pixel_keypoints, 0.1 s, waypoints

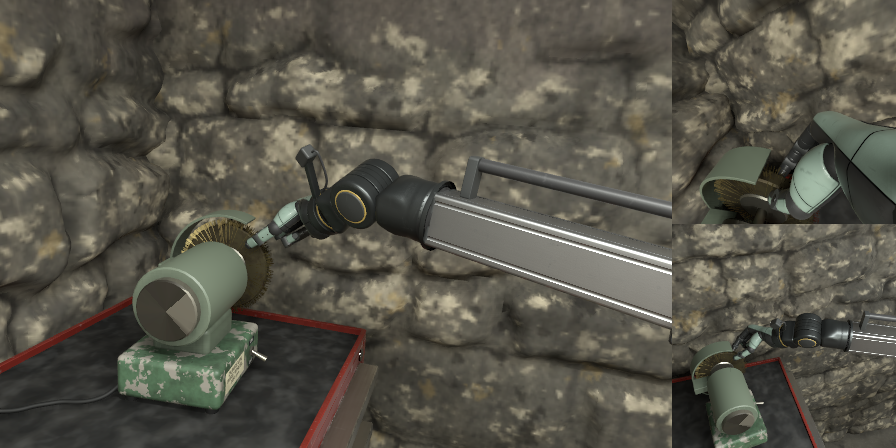R -123 23 797, -85 48 24, 16 -20 97, 8, tips 15 29 124, 16 61 125, 6 44 69, -10 40 60. Camera 1344, 7 -97 -21

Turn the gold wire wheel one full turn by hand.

R498503506428550510433545499t501514496i502486495m500500496r500501496
